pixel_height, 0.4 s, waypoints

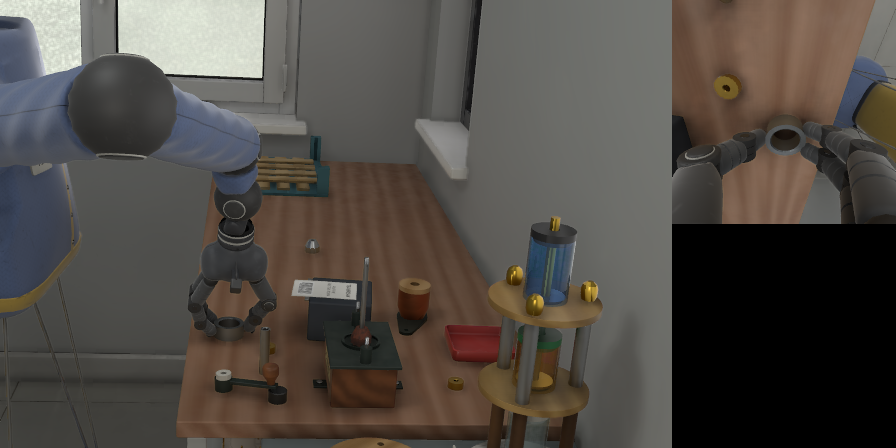R -144 708 1575, -6 95 30, -100 -3 -8, 45, tips 0 -34 177, 15 33 178, -15 33 178. Base. Camera 737, 2 31 95, 100 -6 0

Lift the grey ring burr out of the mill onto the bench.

R230318034500500500513t500491500i500509500m500508500 B500500500
